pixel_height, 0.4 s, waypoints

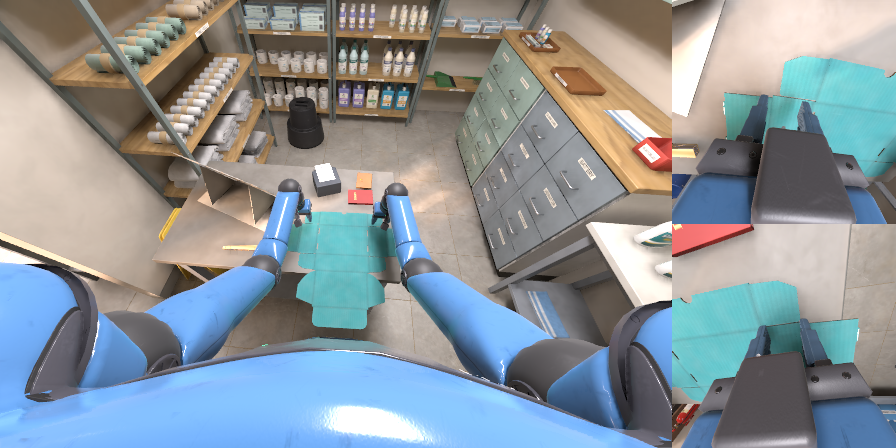R 189 811 534, -8 99 14, 99 9 -6, 44. L -139 805 548, 9 99 14, 100 -8 -6, 44. Base. Camera 856, 0 84 54, 100 0 0

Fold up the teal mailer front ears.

R380217043503500500500 L306214043501500498500 B500500500
